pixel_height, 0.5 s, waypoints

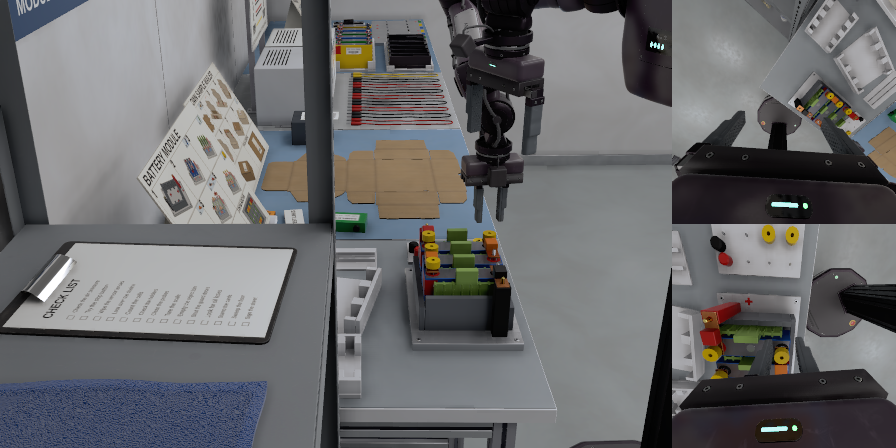R 290 666 1454, 0 100 0, 99 0 10, 32. L 235 391 1136, 0 100 0, -51 0 86, 110. Base. Camera 829, -1 42 91, 100 2 0

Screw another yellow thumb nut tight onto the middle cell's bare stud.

R485199163499383500503 L499134438500500500500 B500500500
